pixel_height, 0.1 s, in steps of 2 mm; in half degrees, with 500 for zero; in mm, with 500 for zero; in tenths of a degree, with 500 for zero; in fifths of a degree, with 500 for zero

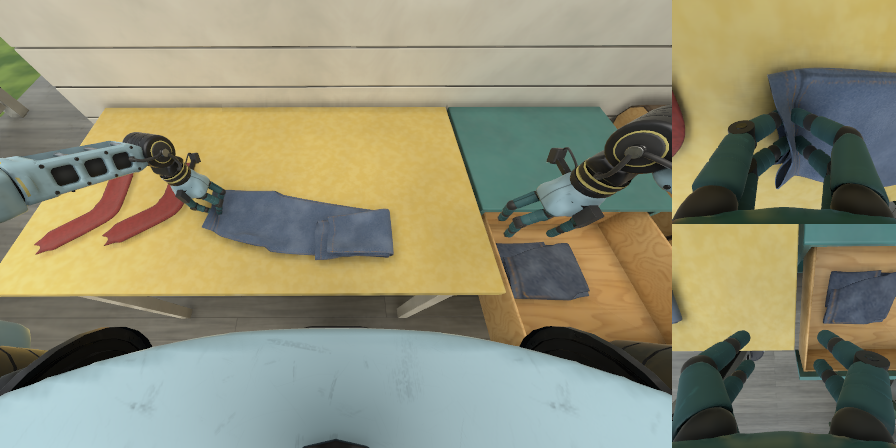R 391 433 229, 0 100 0, 100 0 0, 69, tips 19 -43 131, 19 43 131, -19 42 131, -19 -42 131. L -350 585 368, 15 99 1, 99 -15 0, 0, tips 18 13 128, 19 1 131, -19 2 128, -19 18 130. Base. Head 0 62. Camera 1403, 0 88 47, 100 0 0

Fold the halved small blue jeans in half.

R528223485500500500501t500500500i500500500m500500500r500500500 L212204412500500497501t500477488i500537465m500533469r500460473 B500500500
